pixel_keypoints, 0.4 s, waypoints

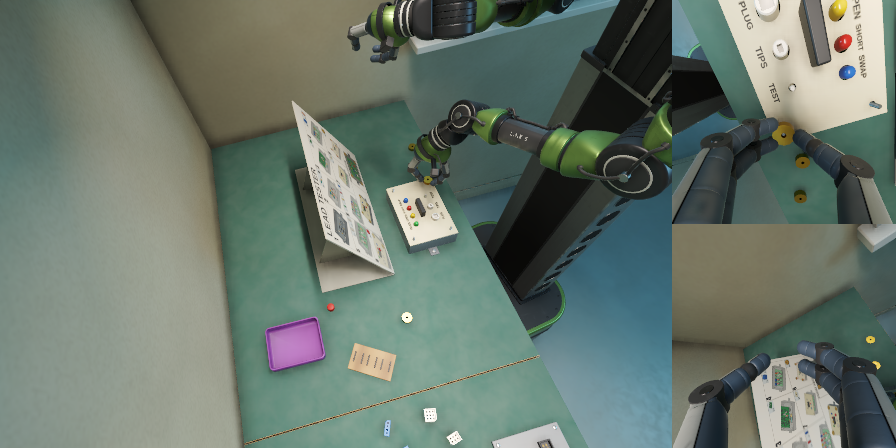R 69 -388 852, -31 -5 95, 93 20 32, 29, tips 0 -23 145, 12 23 147, -12 22 147. L 254 -127 1062, 10 52 85, -98 -8 17, 14, tips 0 18 145, 12 -15 146, -12 -13 146. Base. Camera 926, -9 -52 -85

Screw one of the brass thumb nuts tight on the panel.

R554203500521234501539243499t500500500i500500500m500500500 L595386499583433496598428502t500503500i500497500m500497500 B500500500
